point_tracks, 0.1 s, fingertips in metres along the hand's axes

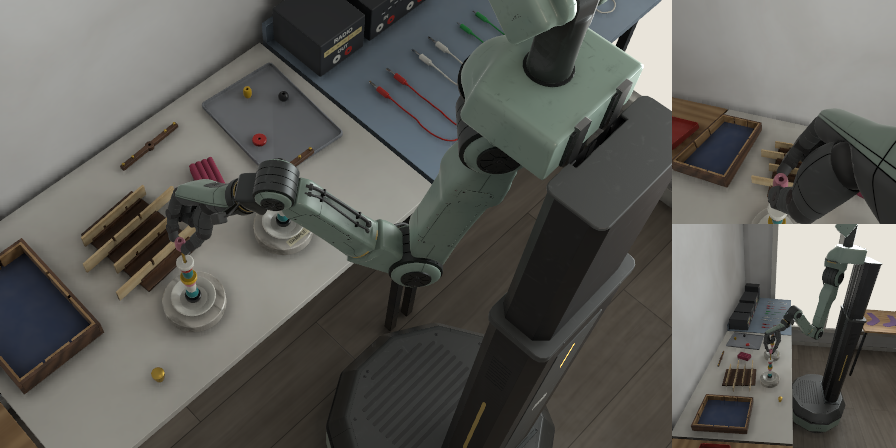R -283 30 1686, -39 74 55, -67 -64 38, 5, tips 20 40 148, 21 74 150, 8 54 75, -13 51 67. Base. Camera 1726, 2 -52 -85
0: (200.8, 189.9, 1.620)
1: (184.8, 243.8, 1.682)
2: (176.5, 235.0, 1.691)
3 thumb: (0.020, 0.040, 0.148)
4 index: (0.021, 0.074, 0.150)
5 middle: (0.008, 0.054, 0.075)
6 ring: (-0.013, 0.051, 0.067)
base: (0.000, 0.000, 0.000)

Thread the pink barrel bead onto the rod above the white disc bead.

0: (201.5, 191.4, 1.623)
1: (184.7, 244.3, 1.686)
2: (178.1, 237.2, 1.693)
3 thumb: (0.021, 0.048, 0.146)
4 index: (0.023, 0.066, 0.147)
base: (0.000, 0.000, 0.001)
